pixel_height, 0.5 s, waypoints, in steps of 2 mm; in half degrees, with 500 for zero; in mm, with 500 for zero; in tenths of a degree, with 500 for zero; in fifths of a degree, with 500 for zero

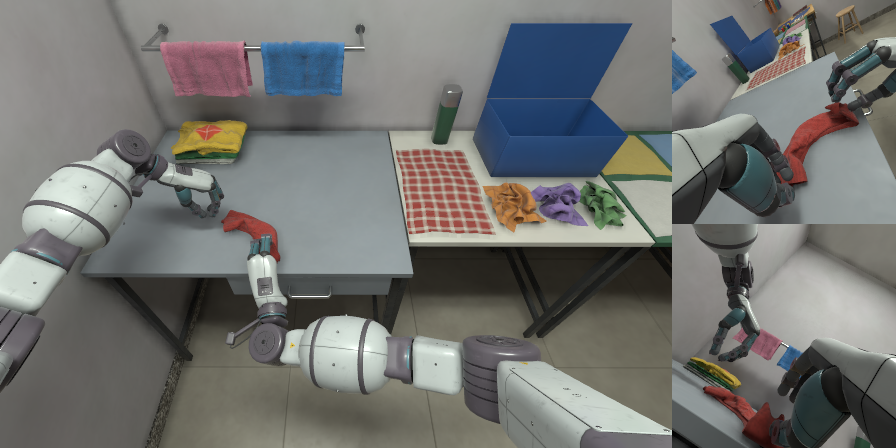R -191 707 517, -12 46 88, -7 -89 45, 36, tips 21 30 153, 30 86 155, 6 86 154. L -367 670 638, -1 100 0, -91 -1 -42, 4, tips 21 -46 153, 30 -70 154, 6 -70 154. Base. Head 0 49. Camera 1543, 0 75 66, 100 0 0

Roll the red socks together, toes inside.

R264255416499500500493t500505500i500495500m500495500 L206210436t501500500i500500500m500500500 B500500500
